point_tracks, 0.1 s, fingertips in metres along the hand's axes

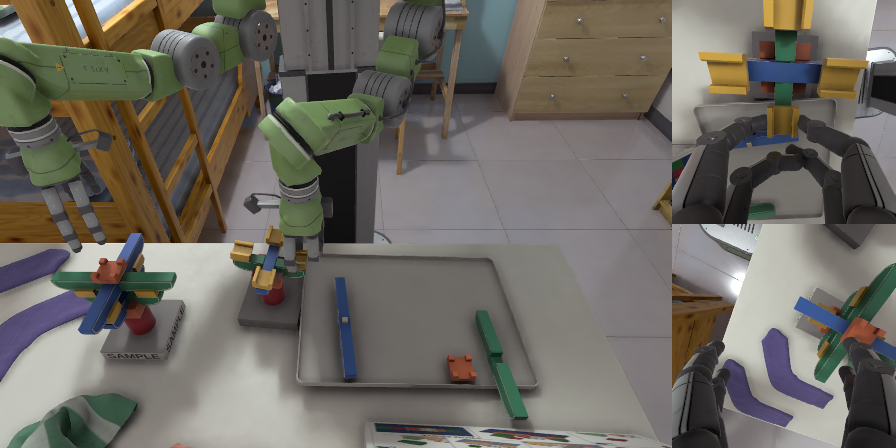R -433 -18 707, 3 73 69, 44 61 -66, 126, tips 18 -74 147, 18 74 147, -18 74 147, -18 -74 147. L -51 58 730, 3 72 69, 8 -69 72, 26, tips 19 19 146, 18 -23 145, -18 12 126, -18 10 144. Base. Camera 688, -3 -73 -69
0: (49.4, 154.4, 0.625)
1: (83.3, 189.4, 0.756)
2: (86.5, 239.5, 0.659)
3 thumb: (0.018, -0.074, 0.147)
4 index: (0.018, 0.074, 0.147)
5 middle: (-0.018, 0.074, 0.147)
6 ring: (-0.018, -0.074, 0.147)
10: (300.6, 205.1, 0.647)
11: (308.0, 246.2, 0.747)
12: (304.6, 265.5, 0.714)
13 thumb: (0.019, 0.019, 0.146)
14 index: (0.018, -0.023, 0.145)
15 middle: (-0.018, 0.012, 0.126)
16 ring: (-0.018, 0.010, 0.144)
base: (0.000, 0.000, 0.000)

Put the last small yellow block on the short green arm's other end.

10: (296.9, 203.2, 0.646)
11: (304.4, 247.5, 0.740)
12: (302.1, 260.5, 0.718)
13 thumb: (0.019, -0.010, 0.130)
14 index: (0.018, 0.024, 0.116)
15 middle: (-0.018, 0.014, 0.132)
16 ring: (-0.018, -0.023, 0.120)
